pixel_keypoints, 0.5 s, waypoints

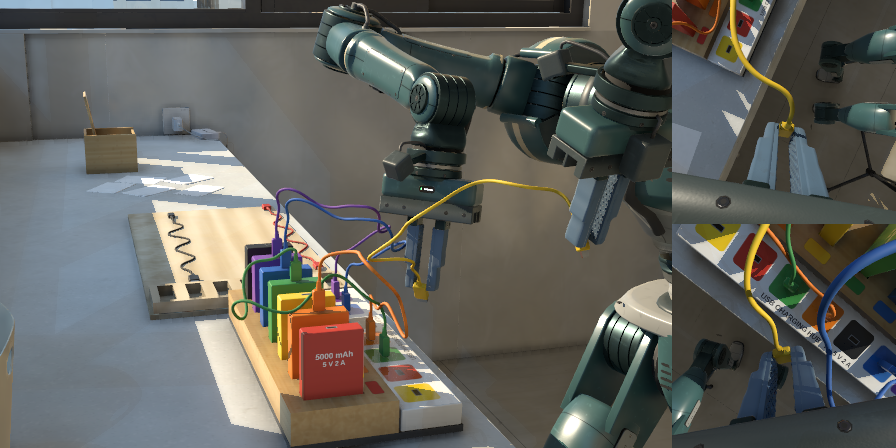R 102 64 1052, -10 99 11, -92 -13 36, 15. L 234 6 832, -14 84 52, 89 -13 44, 12. Base. Camera 431, 1 -97 -25

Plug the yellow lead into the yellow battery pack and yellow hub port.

R663477439622628421609618424 L635380527607511548589515557 B500500500
